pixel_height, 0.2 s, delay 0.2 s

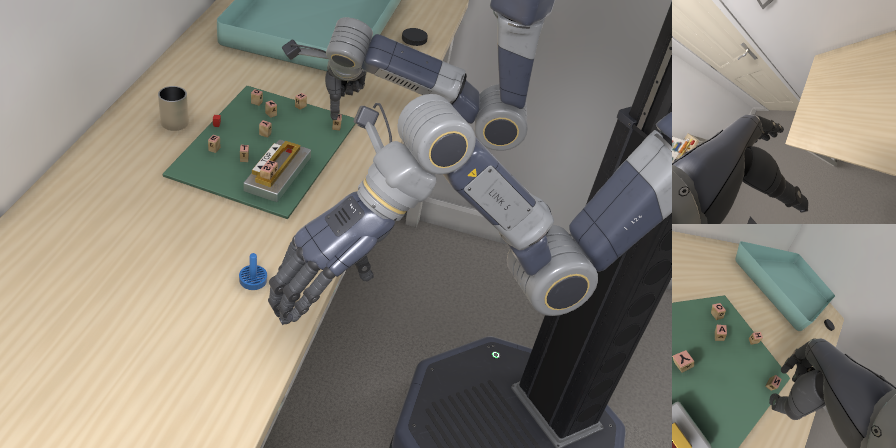R 62 914 1333, 0 100 0, 4 0 100, 22, tips 15 21 124, 15 72 126, 6 43 74, -10 41 65, -21 40 59. L 33 713 659, 0 100 0, 90 0 44, 96, tips 15 12 123, 21 -106 124, 4 -106 125, -13 -107 122, -28 -104 102. Base. Camera 985, 5 68 73, 100 -7 0

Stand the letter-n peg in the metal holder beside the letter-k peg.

R338104063500510499501t500500500i500500500m500500500r500500500l500499501 L322285271500500500500 B500500500
